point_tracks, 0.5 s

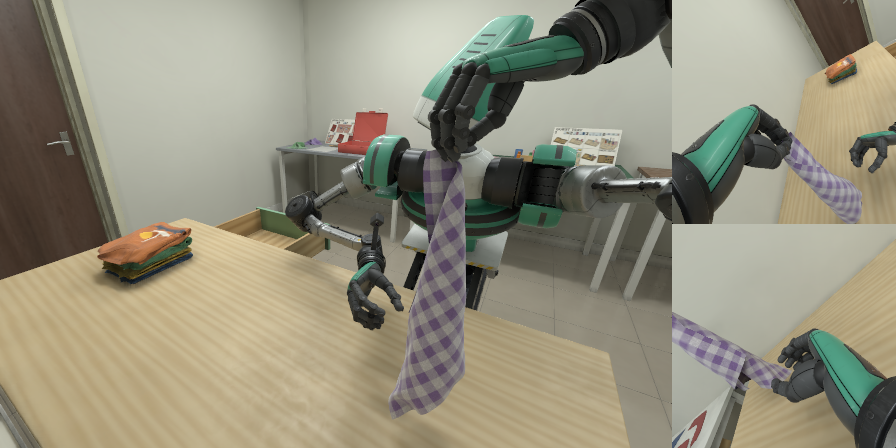R 96 157 573, 49 44 -75, -87 20 -45, 26, tips 15 26 125, 21 67 125, 4 67 125, -13 69 122, -27 71 110. L 141 -88 370, -32 86 41, 94 35 0, 0, tips 16 -49 120, 21 -56 125, 4 -55 125, -13 -51 121, -27 -53 109. Base. Camera 1286, -1 -92 -38
0: (352.4, 271.8, 0.663)
1: (396.7, 304.1, 0.583)
2: (376.8, 312.2, 0.562)
3: (0.015, 0.026, 0.125)
4: (0.021, 0.067, 0.125)
5: (0.004, 0.067, 0.125)
6: (-0.013, 0.069, 0.122)
7: (-0.027, 0.071, 0.110)
10: (507.2, 38.8, 0.321)
11: (460.5, 152.1, 0.370)
12: (444.8, 146.3, 0.370)
13: (0.016, -0.049, 0.120)
14: (0.021, -0.056, 0.125)
15: (0.004, -0.055, 0.125)
16: (-0.013, -0.051, 0.121)
17: (-0.027, -0.053, 0.109)
base: (0.000, 0.000, 0.000)

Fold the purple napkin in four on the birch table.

0: (359.4, 269.5, 0.658)
1: (401.2, 305.5, 0.576)
2: (382.6, 312.1, 0.559)
3: (0.015, 0.031, 0.124)
4: (0.021, 0.065, 0.125)
5: (0.004, 0.066, 0.125)
6: (-0.013, 0.067, 0.122)
7: (-0.027, 0.069, 0.110)
10: (507.2, 38.5, 0.321)
11: (460.5, 151.8, 0.370)
12: (444.8, 146.0, 0.370)
13: (0.017, -0.057, 0.117)
14: (0.020, -0.046, 0.122)
15: (0.005, -0.050, 0.123)
